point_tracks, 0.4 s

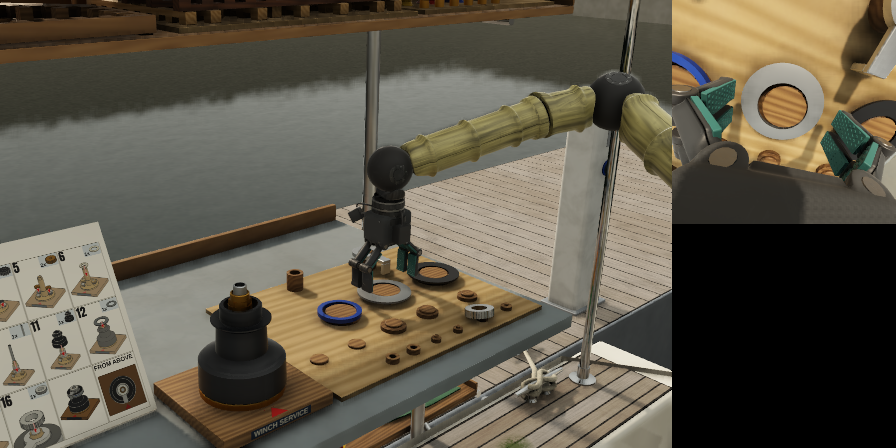R 97 112 1564, -2 94 35, 75 -21 62, 112. Camera 684, 1 -94 -34
0: (386.5, 222.7, 1.523)
1: (359.7, 288.2, 1.523)
2: (407.2, 270.9, 1.605)

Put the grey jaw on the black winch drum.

0: (385.3, 222.8, 1.521)
1: (358.5, 288.3, 1.522)
2: (406.2, 271.1, 1.604)
